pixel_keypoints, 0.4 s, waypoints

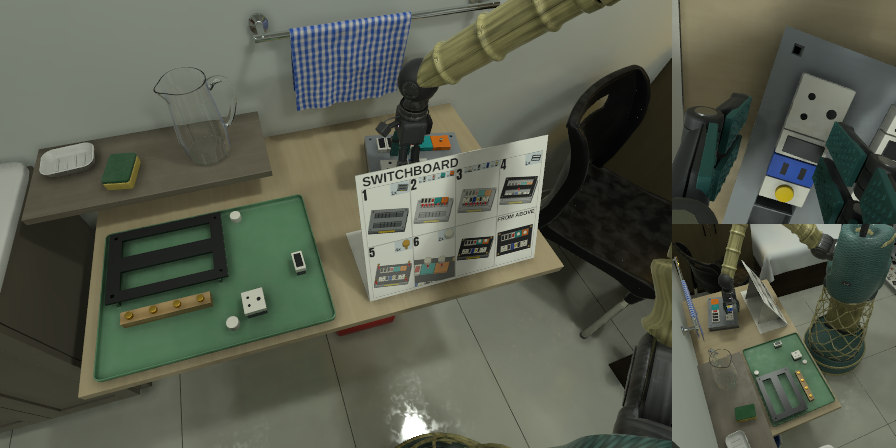R 172 -165 964, 0 58 82, -10 -81 57, 60. Base. Camera 800, 0 -57 -82

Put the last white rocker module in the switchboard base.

R513382477515452480508418480 B500500500
